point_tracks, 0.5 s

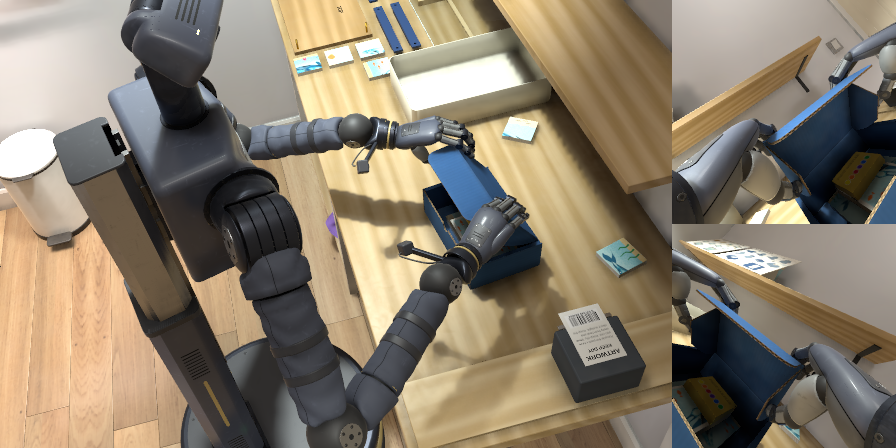R 315 1 1413, 56 -1 83, 35 -91 -25, 54, tips 16 13 125, 21 82 125, 4 81 125, -13 82 122, -27 84 109. L 254 -133 1541, 79 49 36, -58 42 70, 54, tips 16 -12 125, 21 -82 125, 4 -81 125, -13 -82 122, -27 -84 109. Base. Camera 2030, -13 -65 -75
0: (473.9, 224.3, 1.314)
1: (491.7, 240.9, 1.422)
2: (507.1, 206.1, 1.404)
3: (0.016, 0.013, 0.125)
4: (0.021, 0.082, 0.125)
5: (0.004, 0.081, 0.125)
6: (-0.013, 0.082, 0.122)
7: (-0.027, 0.084, 0.109)
10: (412.8, 128.4, 1.498)
11: (444.1, 167.6, 1.567)
12: (468.6, 150.5, 1.515)
13: (0.016, -0.012, 0.125)
14: (0.021, -0.082, 0.125)
15: (0.004, -0.081, 0.125)
16: (-0.013, -0.082, 0.122)
17: (-0.027, -0.084, 0.109)
base: (0.000, 0.000, 0.000)

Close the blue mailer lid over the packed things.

0: (462.4, 239.5, 1.334)
1: (488.0, 249.5, 1.437)
2: (499.6, 214.6, 1.414)
3: (0.018, 0.012, 0.125)
4: (0.021, 0.081, 0.125)
7: (-0.028, 0.084, 0.109)
10: (402.9, 143.2, 1.519)
11: (441.1, 176.0, 1.582)
12: (461.3, 158.5, 1.525)
13: (0.018, -0.012, 0.124)
14: (0.022, -0.081, 0.125)
